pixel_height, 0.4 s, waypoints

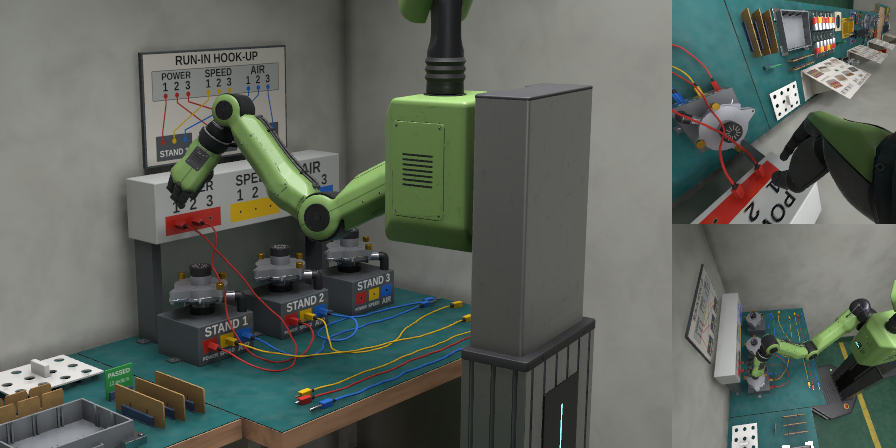R -306 407 2140, -29 66 69, -57 46 -68, 9, tips 16 29 125, 15 64 126, 6 43 74, -10 40 66. Base. Camera 733, 0 21 98, 100 1 0

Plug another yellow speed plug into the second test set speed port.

R187198325500500500499t500500500i499500500m500500500r500500500 B500500480
